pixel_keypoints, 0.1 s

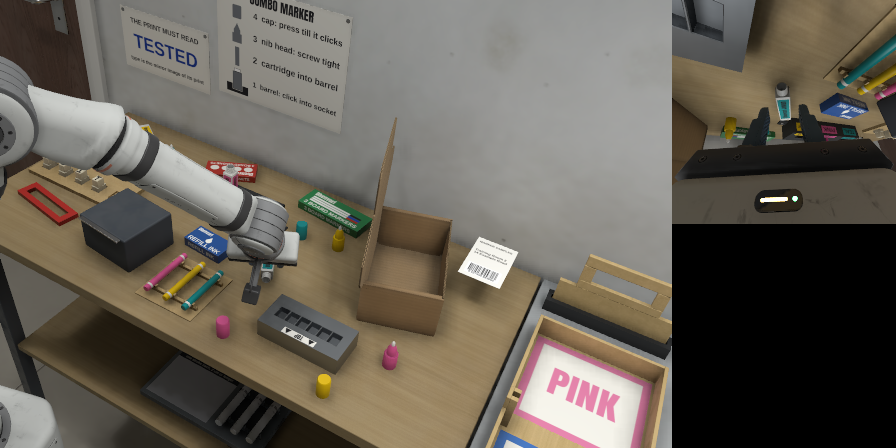R -122 63 1125, -6 27 96, -100 -9 -4, 38. Base. Camera 819, 9 -78 -63

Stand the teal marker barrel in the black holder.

R427530508447557507414553508 B500500500
